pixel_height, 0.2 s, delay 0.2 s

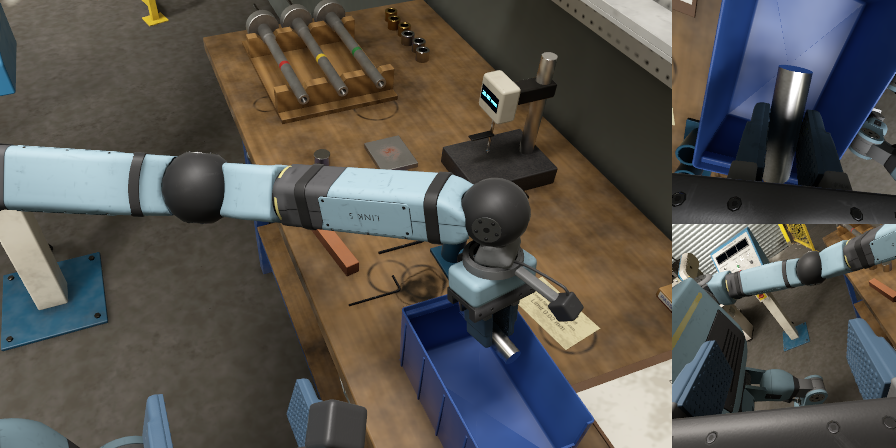R -77 402 215, -35 13 93, 90 31 30, 94. L 189 652 473, 10 98 -18, -87 0 -50, 25. Camera 816, -1 70 71, 100 1 0

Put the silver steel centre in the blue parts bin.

R231416415 L483348114500500500475
